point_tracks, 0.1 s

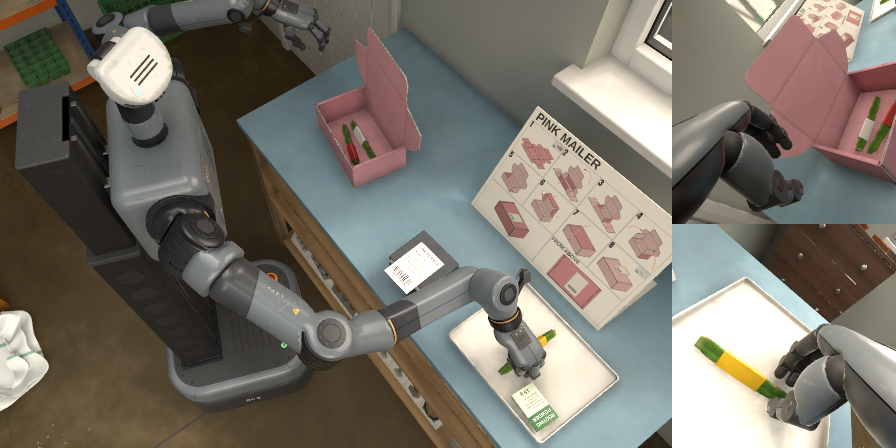R 395 288 1267, 7 50 86, 58 68 -45, 24, tips 17 26 123, 25 67 125, 6 67 125, -13 40 67. L -63 -462 1520, 31 43 85, -94 -2 35, 38, tips 17 -20 123, 26 -74 125, 6 -74 124, -13 -40 67. Base. Camera 1288, -7 -51 -86
0: (530.9, 338.0, 1.164)
1: (511.4, 348.8, 1.277)
2: (526.1, 364.9, 1.258)
3: (0.017, 0.026, 0.123)
4: (0.025, 0.067, 0.125)
5: (0.006, 0.067, 0.125)
6: (-0.013, 0.040, 0.067)
10: (293.4, 9.6, 1.419)
11: (300.2, 44.8, 1.531)
12: (320.8, 42.9, 1.510)
13: (0.017, -0.020, 0.123)
14: (0.026, -0.074, 0.125)
15: (0.006, -0.074, 0.124)
16: (-0.013, -0.040, 0.067)
base: (0.000, 0.000, 0.000)

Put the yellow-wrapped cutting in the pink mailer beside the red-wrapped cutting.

0: (531.0, 338.0, 1.164)
1: (512.4, 349.8, 1.276)
2: (525.2, 363.9, 1.259)
3: (0.017, 0.031, 0.123)
4: (0.025, 0.062, 0.125)
5: (0.006, 0.061, 0.125)
6: (-0.013, 0.040, 0.066)
10: (293.4, 9.6, 1.419)
11: (300.2, 44.8, 1.531)
12: (320.9, 42.9, 1.510)
13: (0.016, -0.020, 0.123)
